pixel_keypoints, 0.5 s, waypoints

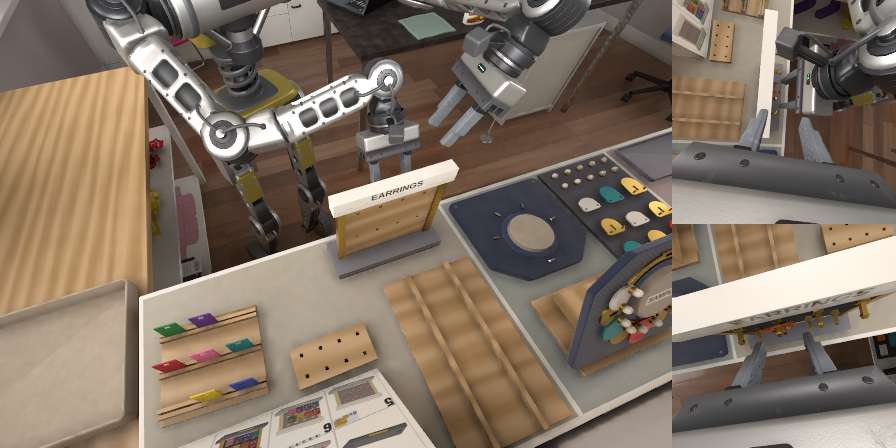R 117 -80 650, 17 83 52, -94 30 -16, 52. L 186 -166 542, -46 57 68, -21 -81 55, 45. Base. Camera 1491, -3 -55 -83

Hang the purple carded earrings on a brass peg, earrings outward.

R499365496528434509498454512 L661263500598340500612375500 B500500500
